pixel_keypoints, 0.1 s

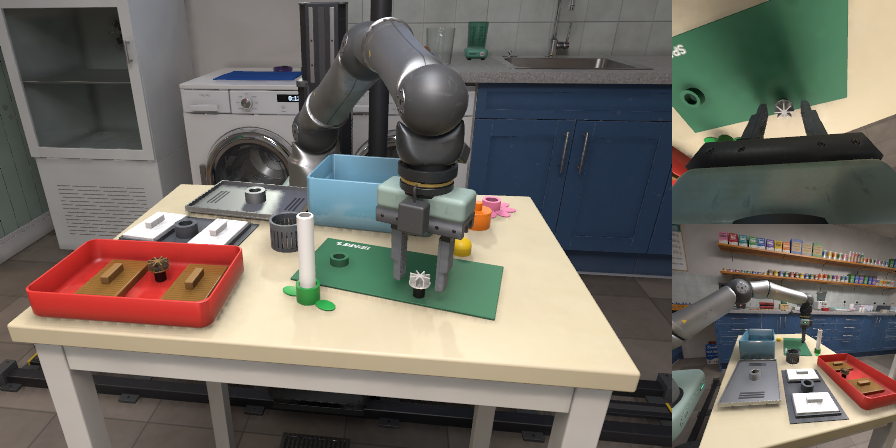R 110 66 637, 1 91 42, 85 21 -48, 47. Camera 360, -1 -91 -41

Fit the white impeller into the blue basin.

R588445500573570485592578515
